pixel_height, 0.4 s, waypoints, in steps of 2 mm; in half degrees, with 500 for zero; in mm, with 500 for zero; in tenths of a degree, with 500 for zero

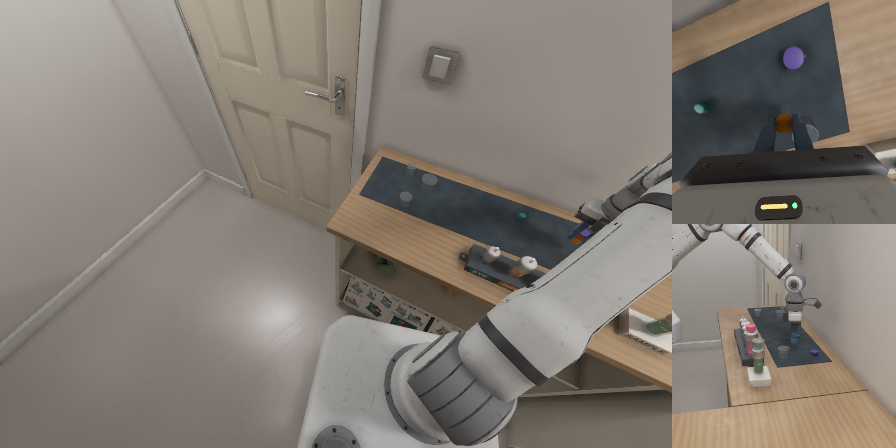R 682 647 393, 0 100 1, 73 0 -68, 22. Base. Camera 1569, 0 83 56, 100 0 0

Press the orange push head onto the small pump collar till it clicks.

R562241499500508500490 B500500500
